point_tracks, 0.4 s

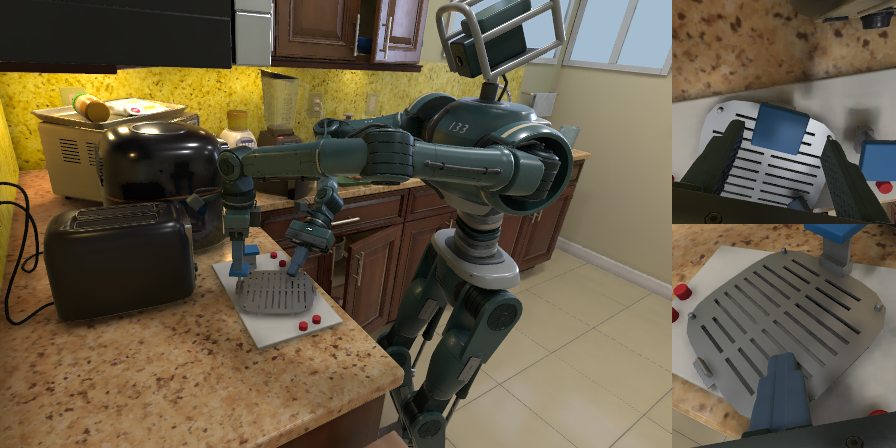R -103 112 962, -40 82 -40, -89 -25 38, 0. L -210 70 870, -9 90 42, -14 -43 89, 63. Base. Camera 549, 8 -90 -42
0: (313.2, 228.4, 1.010)
1: (295.4, 271.2, 0.958)
2: (288.3, 268.7, 0.965)
10: (237.3, 203.9, 0.820)
11: (239.3, 246.0, 0.907)
12: (236.5, 265.1, 0.833)
base: (0.000, 0.000, 0.000)

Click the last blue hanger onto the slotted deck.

0: (313.0, 230.5, 1.013)
1: (295.6, 273.7, 0.962)
2: (288.5, 271.2, 0.970)
10: (244.9, 181.1, 0.877)
11: (244.0, 222.9, 0.962)
12: (246.8, 238.6, 0.891)
